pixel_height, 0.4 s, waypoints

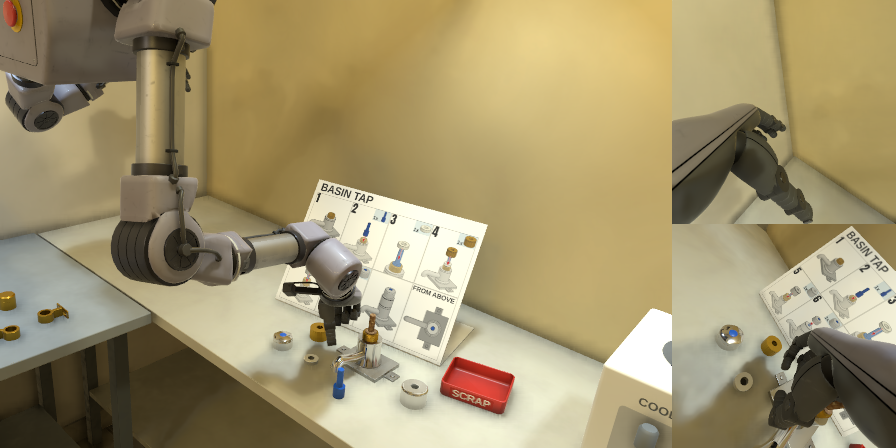R 42 612 993, 9 100 -1, 6 0 100, 16, tips 16 24 109, 23 68 110, 5 43 74, -11 40 66, -27 38 59. L -391 244 1632, 44 87 23, 30 10 -95, 96, tips 15 12 123, 26 -105 124, 5 -106 125, -16 -106 122, -40 -102 103. Base. Camera 671, 3 36 93, 100 -8 0

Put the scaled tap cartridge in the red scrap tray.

R367311114499500480499t500500500i500498500m500501499r500500500l500500500 L184081427 B499500500
